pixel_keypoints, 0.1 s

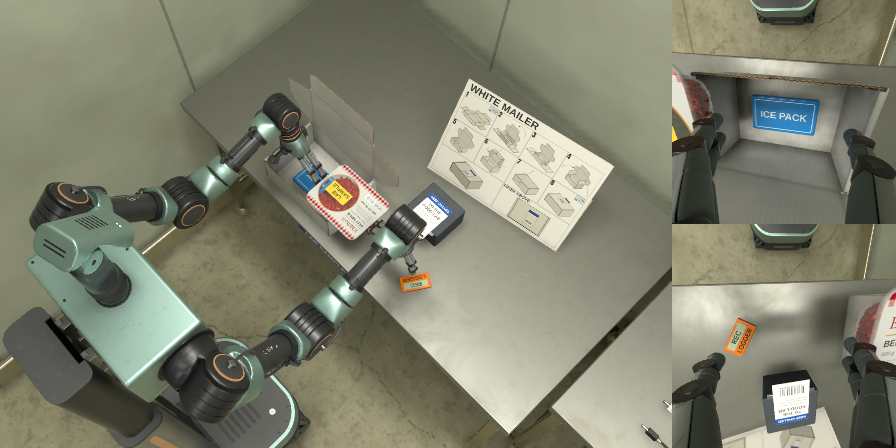R 140 63 1848, -6 26 96, -68 -72 16, 126, tips 0 -75 145, 12 73 146, -12 74 147. L -86 -153 1952, 18 48 86, -67 -58 46, 126, tips 0 76 145, 12 -74 147, -12 -74 147. Base. Camera 2672, -4 -40 -92

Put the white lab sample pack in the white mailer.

R560517500574566500534503500t500500500i500508497m500510495 L457374498450391499486436498t500500500i500495498m500489495 B501508499
